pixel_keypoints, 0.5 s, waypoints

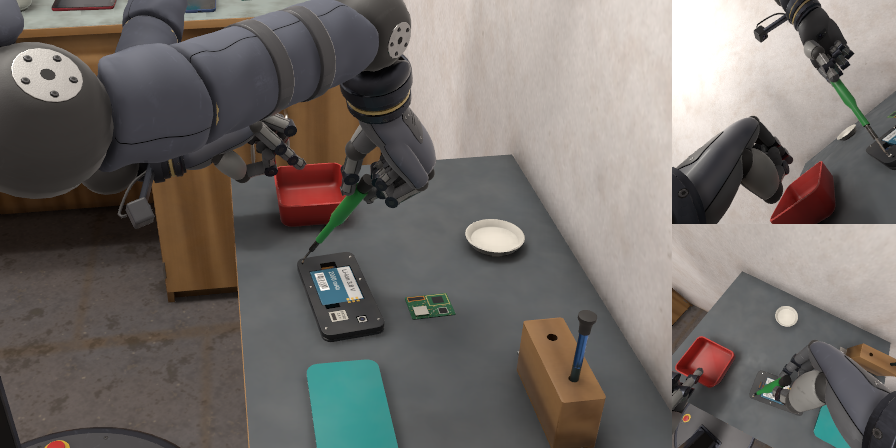R 26 -37 922, -47 57 67, 88 28 38, 3, tips 16 35 124, 15 61 125, 7 45 62, -10 43 56, -22 42 51. L -48 -76 1061, 81 30 51, -55 70 45, 0, tips 21 -44 80, 18 -46 124, 6 -43 74, -10 -40 66, -22 -39 59. Base. Camera 1489, -1 -83 -56

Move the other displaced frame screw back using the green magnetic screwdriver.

R584338500516446501531453499t501510497i502489496m500500500r500499500l501500500 L372352500t500500500i500499501m500500500r500500500 B500500500
